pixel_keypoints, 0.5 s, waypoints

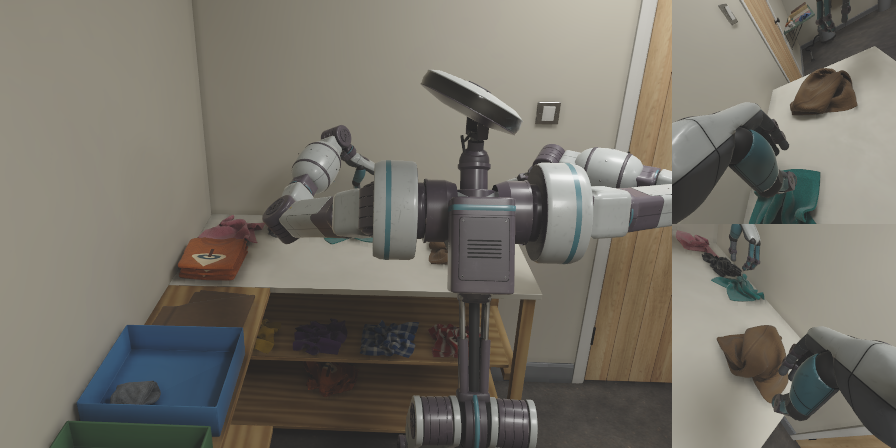R 581 -27 2059, 0 91 41, -38 -38 84, 35, tips 22 30 153, 30 85 155, 6 86 155. L 118 -103 2283, 1 92 40, -95 13 -29, 41, tips 21 -27 153, 30 -88 155, 6 -88 155. Base. Camera 1815, 0 -91 -41

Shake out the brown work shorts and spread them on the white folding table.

R677436500677490502669483498t500500500i500500500m500500500 L548411523538457527558457518t500499500i500500500m500500500
